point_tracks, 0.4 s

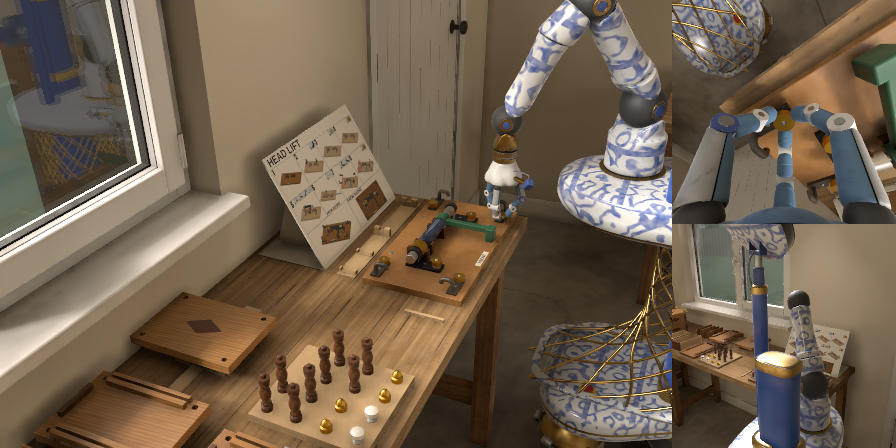R 425 -28 1807, 5 88 47, -100 4 4, 20, tips 0 -18 146, 16 8 145, -15 10 146. Base. Camera 893, -5 -88 -47
0: (502.7, 169.5, 1.750)
1: (507.6, 211.8, 1.806)
2: (491.9, 212.4, 1.807)
3: (0.000, -0.018, 0.146)
4: (0.016, 0.008, 0.145)
5: (-0.015, 0.010, 0.146)
base: (0.000, 0.000, 0.000)

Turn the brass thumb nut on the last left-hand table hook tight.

0: (503.1, 167.9, 1.748)
1: (507.8, 208.9, 1.811)
2: (492.3, 212.3, 1.799)
3: (0.000, -0.021, 0.146)
4: (0.018, 0.009, 0.146)
5: (-0.018, 0.012, 0.147)
